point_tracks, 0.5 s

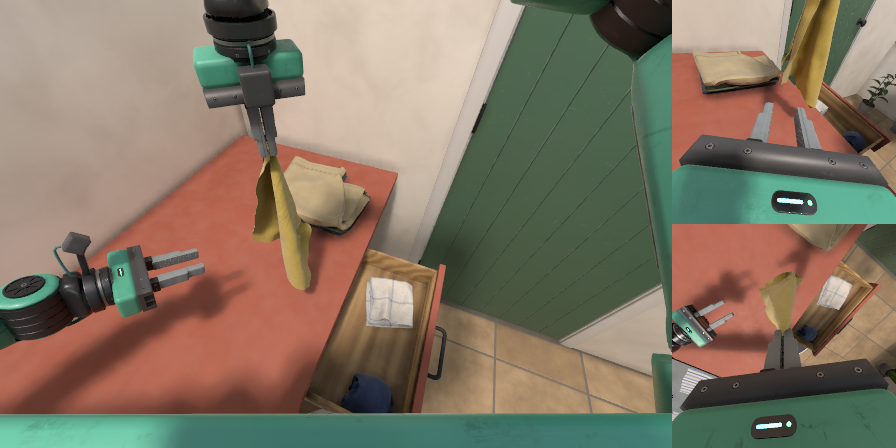R -98 -111 381, -2 64 77, 94 -25 23, 2. L -268 72 509, 78 -22 58, 57 61 -54, 30. Base. Head 0 48. Camera 1444, 0 -67 -75
0: (246.1, 48.3, 0.289)
1: (258.3, 146.2, 0.379)
2: (273.6, 143.5, 0.384)
10: (113.3, 283.5, 0.440)
11: (197.2, 270.4, 0.495)
12: (189.6, 252.1, 0.523)
base: (0.000, 0.000, 0.000)
head: (-0.001, 0.839)

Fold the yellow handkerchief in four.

0: (246.1, 48.1, 0.289)
1: (258.9, 146.1, 0.379)
2: (273.0, 143.5, 0.383)
10: (111.9, 246.9, 0.476)
11: (189.2, 254.3, 0.518)
12: (189.1, 235.3, 0.550)
head: (-0.003, 0.839)
